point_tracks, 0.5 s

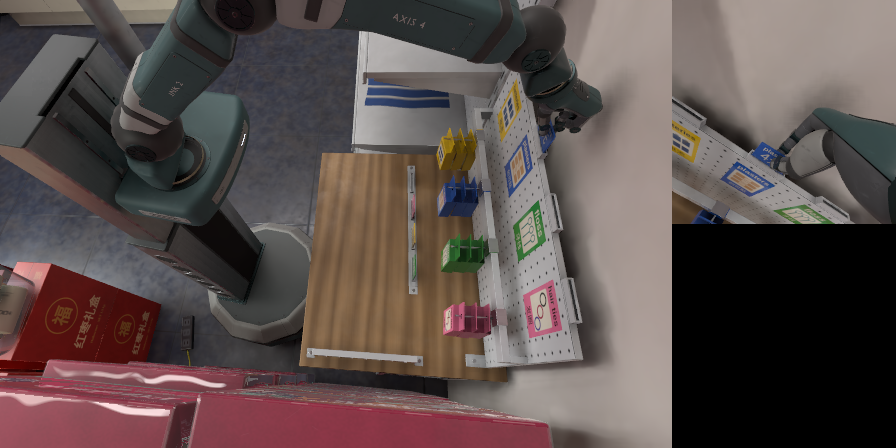R 383 -168 621, 11 33 94, 99 8 -15, 0, tips 15 39 124, 17 52 125, 6 45 65. Base. Camera 981, -7 -41 -91
0: (587.4, 80.8, 0.509)
1: (543.4, 128.7, 0.622)
2: (555.4, 129.1, 0.619)
3: (0.015, 0.039, 0.124)
4: (0.017, 0.052, 0.125)
5: (0.006, 0.045, 0.065)
base: (0.000, 0.000, 0.000)

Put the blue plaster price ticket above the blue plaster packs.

0: (587.0, 82.3, 0.509)
1: (543.1, 129.7, 0.623)
2: (555.2, 130.2, 0.620)
3: (0.015, 0.038, 0.124)
4: (0.017, 0.053, 0.125)
5: (0.007, 0.045, 0.065)
